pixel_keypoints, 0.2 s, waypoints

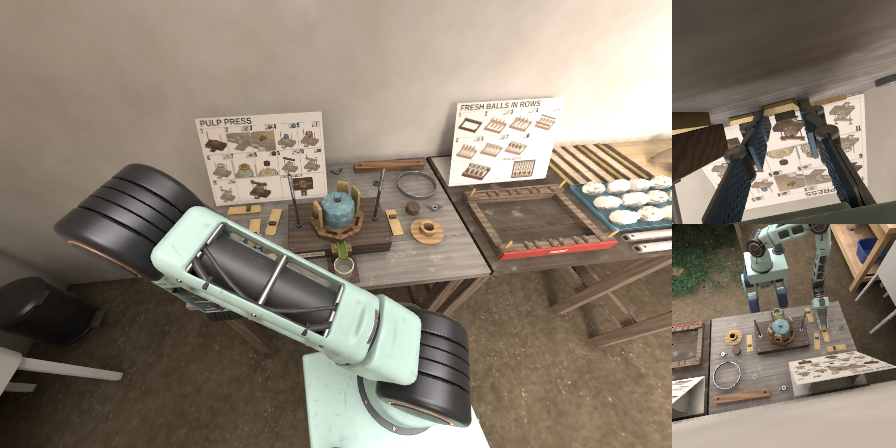R -273 55 790, -11 -45 89, -99 9 -7, 35. Base. Camera 669, 0 -63 -78

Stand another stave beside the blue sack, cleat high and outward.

R407556500422522499408525500
